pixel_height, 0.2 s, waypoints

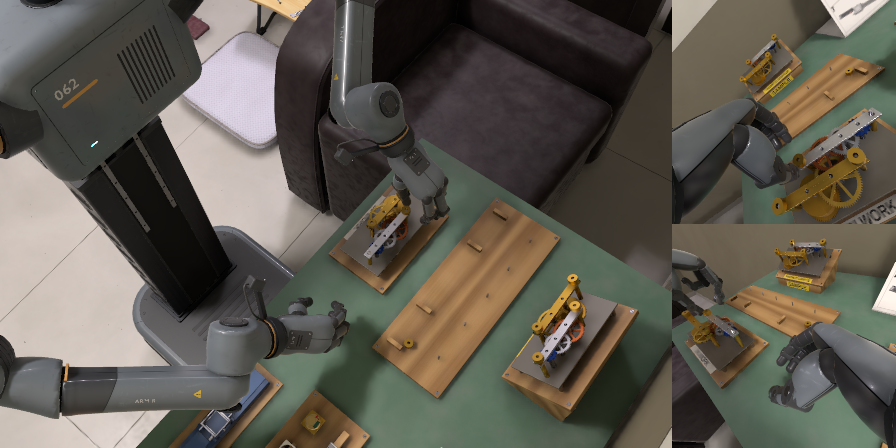R -102 1094 422, 7 74 67, 95 16 -28, 30, tips 17 23 123, 26 70 125, 6 70 125, -15 71 121. L 75 1064 596, 3 100 -2, -74 4 67, 31, tips 16 -20 124, 25 -68 125, 6 -69 124, -13 -40 66. Base. Camera 1158, -6 88 47, 100 7 0

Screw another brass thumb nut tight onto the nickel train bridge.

R320307063499501500501t500500500i500500500m500499500r500500500 L419221093500500500495t501495499i500501499m500500500r500500499 B500500500
